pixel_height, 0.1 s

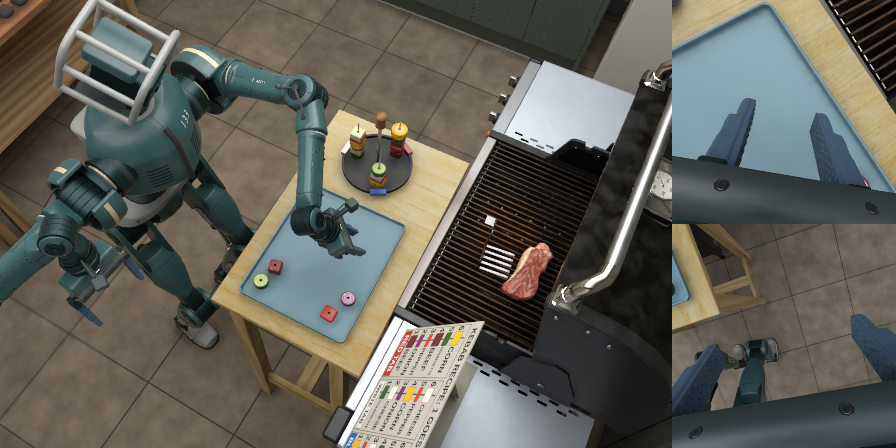R -446 1168 484, 24 96 -17, -56 -1 -83, 110. L 47 1366 712, 55 82 18, 30 1 -95, 49. Base. Camera 1453, 0 87 49, 100 0 0

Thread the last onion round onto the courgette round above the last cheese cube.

R116296285 L353259076499518499500 B500500500
